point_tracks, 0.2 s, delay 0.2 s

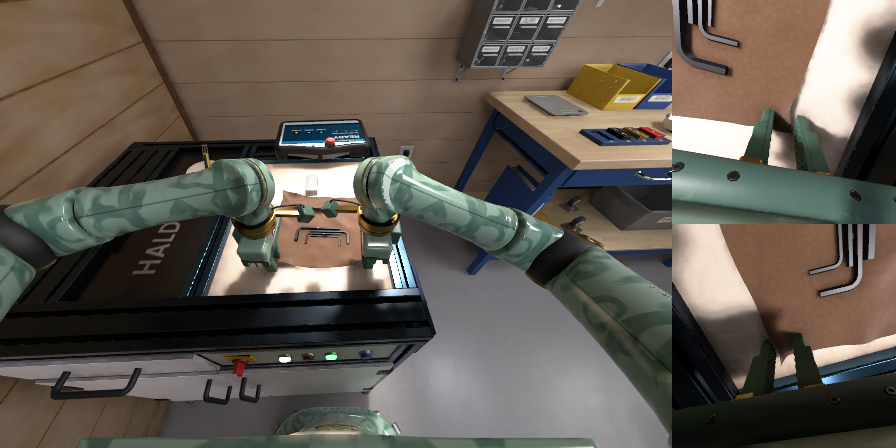R 70 74 486, -1 63 77, 4 -77 63, 20. L -135 79 482, 0 63 77, -3 77 -63, 23. Base. Head 0 49. Camera 1327, 0 -66 -75
0: (375.2, 221.9, 0.393)
1: (367.6, 265.4, 0.473)
2: (366.6, 249.3, 0.499)
10: (257.2, 224.6, 0.389)
11: (270.2, 268.6, 0.468)
12: (274.3, 251.1, 0.495)
base: (0.000, 0.000, 0.000)
head: (0.000, 0.850)

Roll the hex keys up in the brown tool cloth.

0: (374.7, 220.5, 0.397)
1: (367.1, 262.7, 0.479)
2: (366.3, 249.2, 0.501)
10: (258.0, 223.3, 0.393)
11: (271.2, 265.2, 0.475)
12: (274.4, 251.6, 0.496)
head: (0.002, 0.851)
